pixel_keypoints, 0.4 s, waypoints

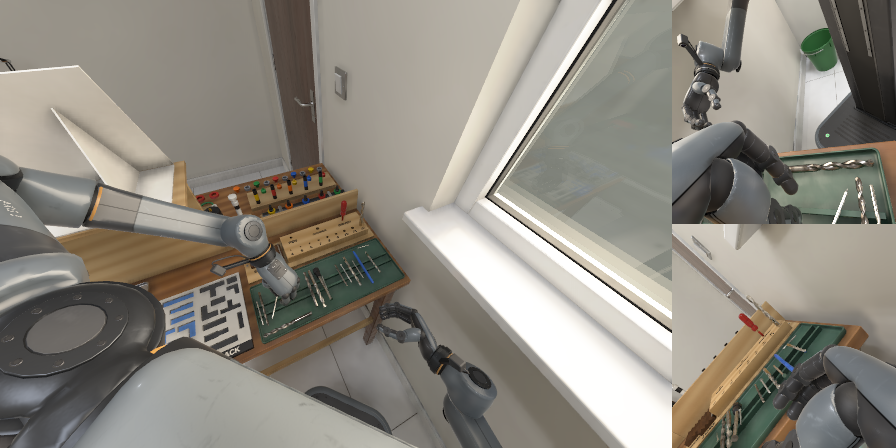R 126 251 592, -95 -8 30, 29 -60 75, 30, tips 17 23 123, 26 70 125, 6 70 124, -15 70 121. L -151 196 613, -14 61 78, -84 -49 23, 2, tips 16 -33 123, 25 -60 125, 6 -44 74, -13 -40 66. Base. Head 20 48. Camera 665, 0 -67 -74

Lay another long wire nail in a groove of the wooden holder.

R595655500545655495547626505t500500500i500500500m500500500r500500500 L448598481442600502447616499t500500500i500499500m500500500r500500499 B500500500
